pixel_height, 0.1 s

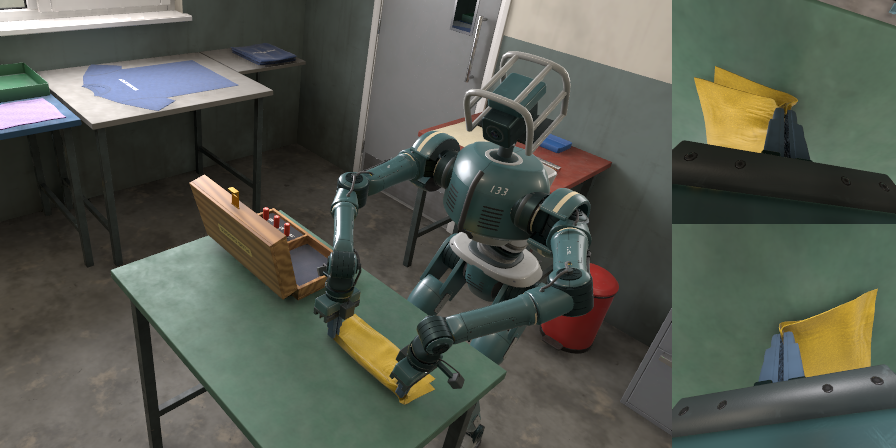R 88 962 1028, 0 100 0, 74 0 67, 2. L 245 958 852, -14 98 16, -73 1 -68, 3. Base. Camera 988, 5 53 85, 100 -10 0

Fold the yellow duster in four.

R330333021500500500518 L400392025500500500517 B500500500
